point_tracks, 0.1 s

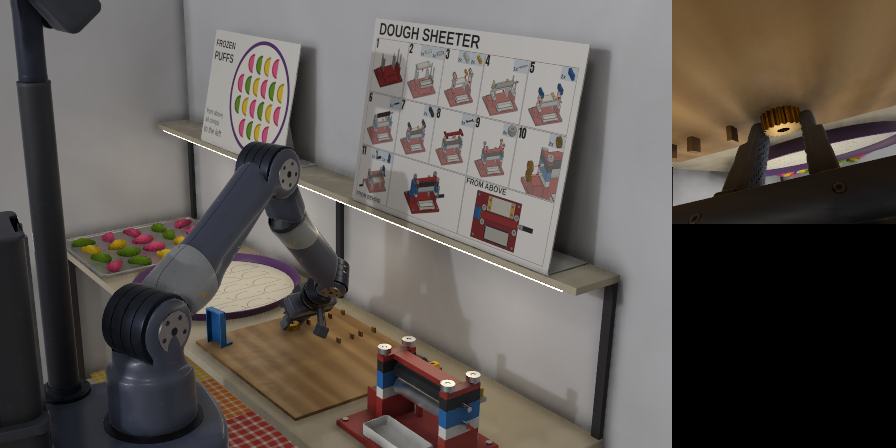R -98 221 2072, -40 50 77, -82 17 -54, 29. Base. Camera 1669, 0 -95 -31
0: (311.9, 297.7, 1.979)
1: (300.6, 318.2, 2.085)
2: (282.1, 323.3, 2.058)
base: (0.000, 0.000, 0.000)

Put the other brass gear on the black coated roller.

0: (311.7, 293.0, 1.976)
1: (299.2, 314.8, 2.079)
2: (283.8, 318.9, 2.057)
